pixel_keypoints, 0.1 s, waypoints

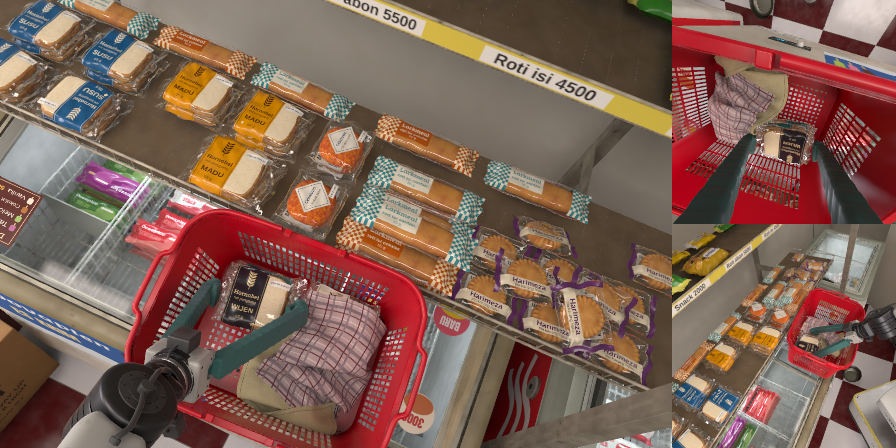R -151 146 956, 20 -16 97, -96 -21 16, 143. Camera 1836, 13 -48 -86

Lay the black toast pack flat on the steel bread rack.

R392650499458631500379601499
